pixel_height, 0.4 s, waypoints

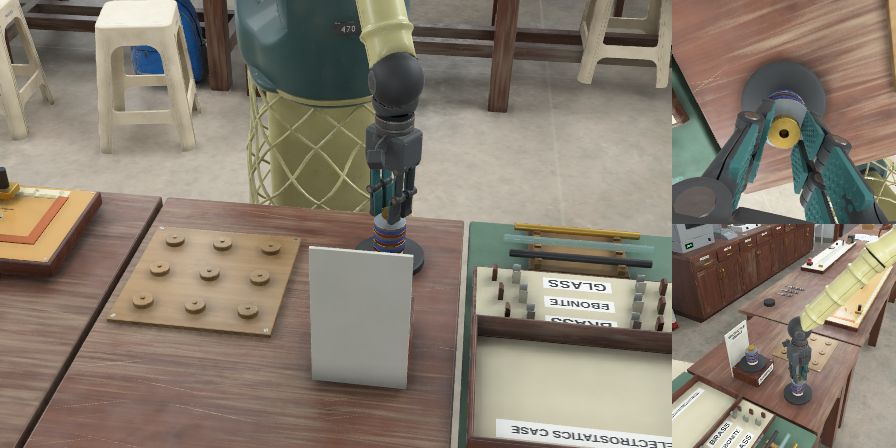R 90 820 1277, -1 100 -1, -73 0 68, 27. Base. Camera 935, 0 56 83, 100 0 0

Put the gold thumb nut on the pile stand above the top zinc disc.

R392204114500585498491 B500500500
